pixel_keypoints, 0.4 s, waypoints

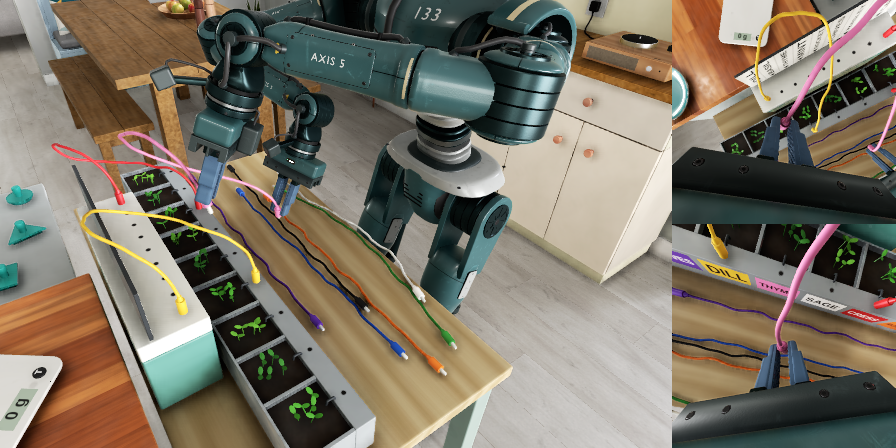R -113 -34 963, -34 86 39, -86 -45 24, 13. L -175 -44 644, -36 82 45, 9 -45 89, 12. Base. Camera 673, 0 -79 -61

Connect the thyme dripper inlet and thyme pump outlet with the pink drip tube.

R443412471421501443414493446 L375423597338508572336520593 B500500500
